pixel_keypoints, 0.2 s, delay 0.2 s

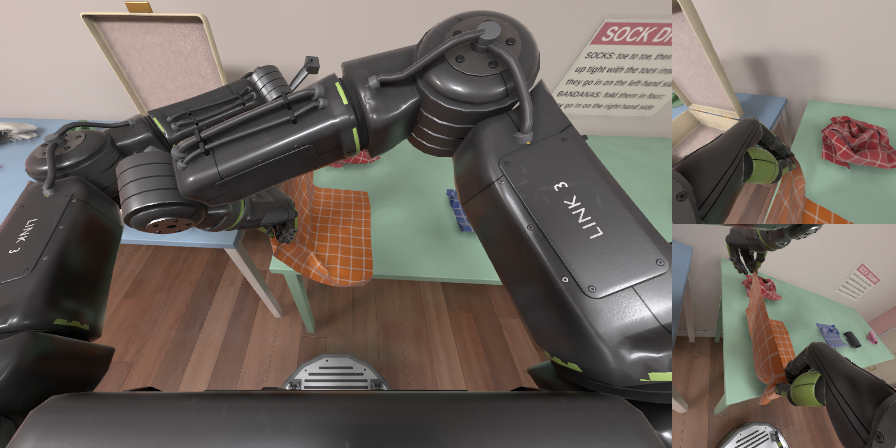R -123 12 434, -6 57 82, 67 -58 46, 0, tips 14 44 125, 21 51 126, 4 50 126, -12 46 122, -28 49 110. L -102 -253 635, 35 35 87, 59 64 -49, 0, tips 19 -43 125, 22 -54 127, 7 -44 124, -13 -47 121, -28 -49 110. Base. Head 0 52. Camera 720, 0 -61 -79

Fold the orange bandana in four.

R427423527435496521443486521t505535481i498479490m500491494r500501500l500500500 L441304519467359515464354515t501466481i497525488m498505497r500500500l500500500 B500500500
